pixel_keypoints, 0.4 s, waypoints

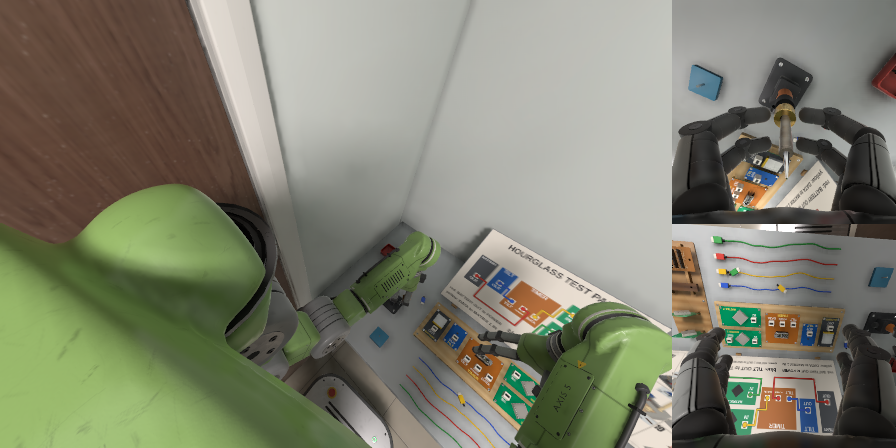R 397 320 516, 0 64 77, -75 -51 43, 126, tips 18 -74 147, 18 74 147, -18 74 147, -18 -74 147. L 218 227 787, 0 64 77, 35 -72 60, 27, tips 19 22 131, 18 -21 131, -18 -21 130, -18 22 130. Base. Camera 837, 0 -64 -77

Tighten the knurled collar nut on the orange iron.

R714696500713752500643677500t500500500i500500500m500500500r500500500 L569566516556582515567601512t500500500i500500500m500500500r500499500 B500500500
